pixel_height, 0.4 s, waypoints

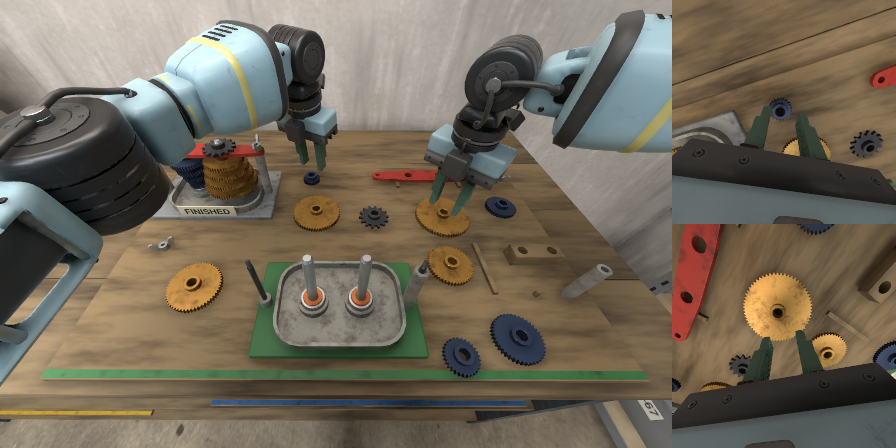R 199 318 332, 0 100 -1, 71 -1 -70, 32. L -51 329 473, 6 99 9, 86 0 -51, 35. Base. Head 0 49. Camera 395, 0 75 66, 100 0 0

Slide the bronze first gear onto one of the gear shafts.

R445199061501500500500 L312163058500500500500 B500500500
